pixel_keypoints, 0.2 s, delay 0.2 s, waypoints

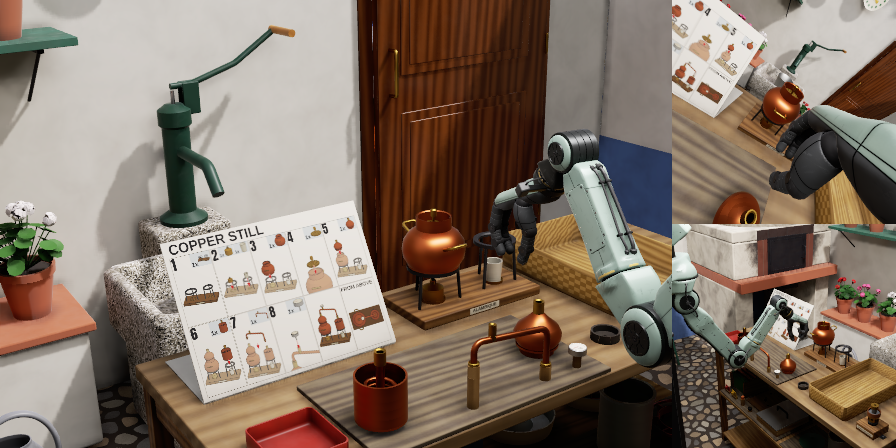R 343 51 1765, 2 93 37, -45 -32 83, 33, tips 19 30 149, 30 82 150, 8 82 150, -13 48 79. Base. Camera 1706, -3 -94 -34

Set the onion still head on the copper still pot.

R704495483710592480691576483t500500500m500500500r500501499 B500500499
